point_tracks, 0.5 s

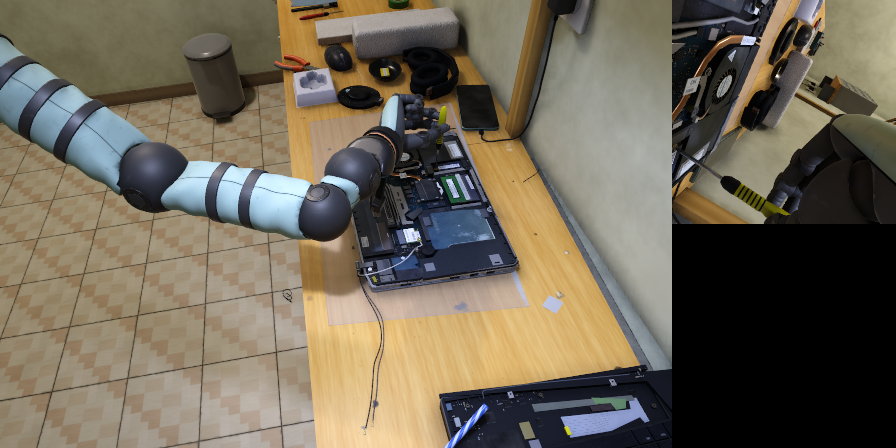R 172 -168 813, 93 -19 32, -36 -64 68, 4, tips 15 35 124, 21 55 125, 5 54 125, -12 43 56, -28 40 51. Base. Camera 610, -8 -68 -73
0: (372.9, 132.8, 0.774)
1: (440.8, 127.4, 0.804)
2: (433.6, 120.2, 0.821)
3: (0.015, 0.035, 0.124)
4: (0.021, 0.055, 0.125)
5: (0.005, 0.054, 0.125)
6: (-0.012, 0.043, 0.056)
7: (-0.028, 0.040, 0.051)
base: (0.000, 0.000, 0.000)

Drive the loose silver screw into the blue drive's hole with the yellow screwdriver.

0: (370.0, 131.0, 0.785)
1: (439.3, 129.7, 0.808)
2: (434.6, 123.3, 0.822)
3: (0.020, 0.068, 0.108)
4: (0.019, 0.036, 0.116)
5: (0.005, 0.039, 0.117)
6: (-0.012, 0.043, 0.057)
